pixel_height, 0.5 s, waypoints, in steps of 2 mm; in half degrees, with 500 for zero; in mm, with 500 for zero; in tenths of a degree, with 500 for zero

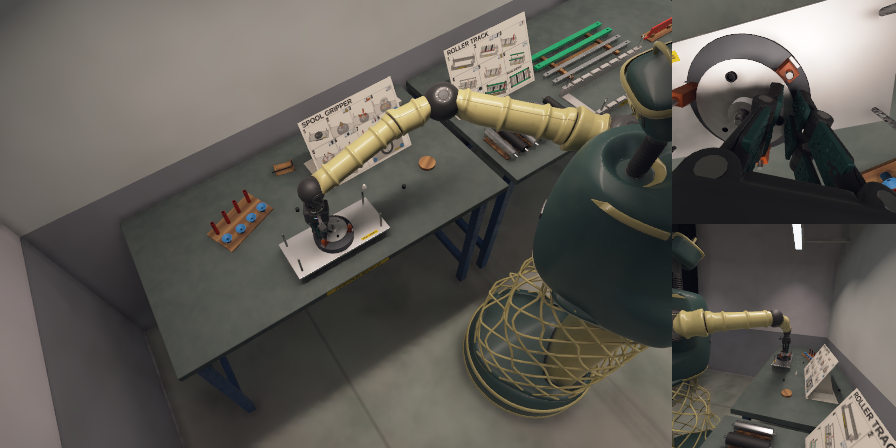R -194 1330 863, 0 100 0, -100 0 -2, 14. Base. Camera 2289, -9 83 55, 99 11 0

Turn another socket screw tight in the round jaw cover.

R318229480500556500486
